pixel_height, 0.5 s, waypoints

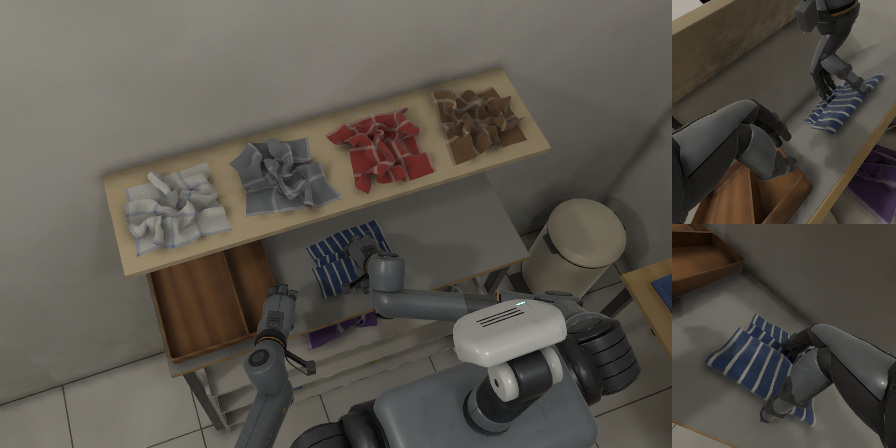R 92 1459 677, 0 100 0, -31 0 95, 92, tips 17 -7 124, 29 102 125, 6 101 125, -17 101 121. L -71 1423 561, 5 89 45, -8 45 -89, 26, tips 16 -26 123, 25 -68 125, 6 -68 124, -14 -68 121. Base. Camera 1501, 2 88 48, 100 -3 0

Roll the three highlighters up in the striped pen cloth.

R357269038500501500503t500499499i500500499m500502499r500500500 L288310078501500500501t500499500i500501500m500500500r500500500 B500500500
